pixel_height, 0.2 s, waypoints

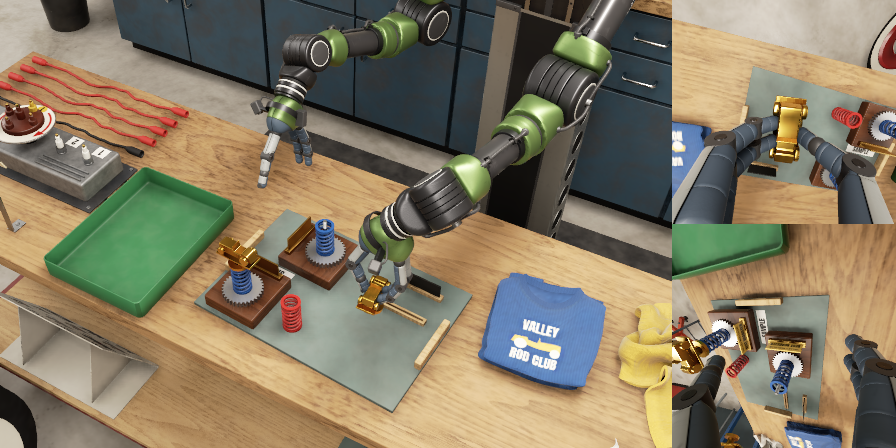R -112 1051 1206, -6 95 -31, 51 29 81, 126, tips 0 -75 145, 12 74 147, -12 74 146. L 63 1027 867, -11 99 -9, -92 -6 39, 17, tips 0 20 145, 12 -13 147, -12 -14 147. Base. Camera 1232, 0 71 71, 100 1 0

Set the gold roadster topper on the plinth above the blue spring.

R285186150496499474500t500500500i500499500m500499500 L372284207495526502485t500486495i500513494m500511496 B500500500
